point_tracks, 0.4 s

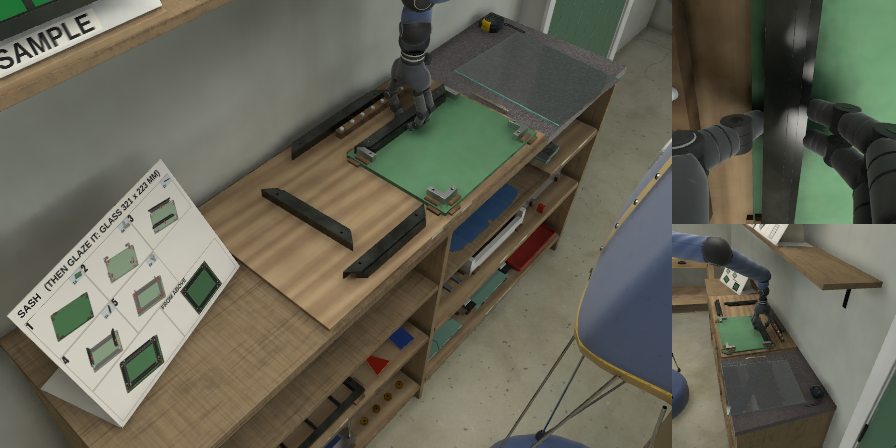R 190 -288 1755, 0 69 73, 74 49 -46, 32, tips 0 -26 176, 15 29 177, -15 28 177. Base. Camera 1124, 0 -69 -73
0: (409.4, 77.8, 1.667)
1: (398.0, 111.6, 1.767)
2: (413.4, 119.7, 1.743)
3: (0.000, -0.026, 0.176)
4: (0.015, 0.029, 0.177)
5: (-0.015, 0.028, 0.177)
base: (0.000, 0.000, 0.000)

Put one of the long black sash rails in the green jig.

0: (409.6, 78.6, 1.669)
1: (398.4, 112.3, 1.769)
2: (413.4, 120.4, 1.745)
3: (0.000, -0.028, 0.176)
5: (-0.015, 0.029, 0.177)
